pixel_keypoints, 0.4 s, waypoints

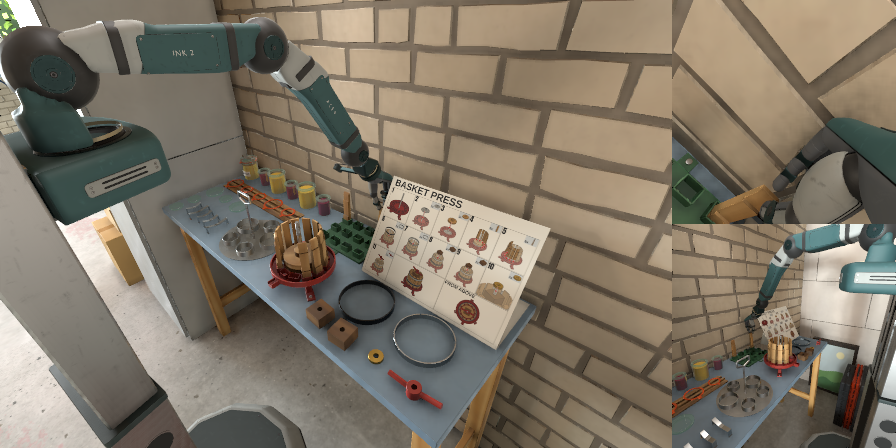R 147 -63 1109, 12 87 48, 72 -41 56, 5, tips 15 32 124, 16 61 125, 7 43 74. Base. Camera 1535, -7 -83 -55

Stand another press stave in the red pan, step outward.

R543427512544480514547477509t500505501i500495500m500500499 B500500500
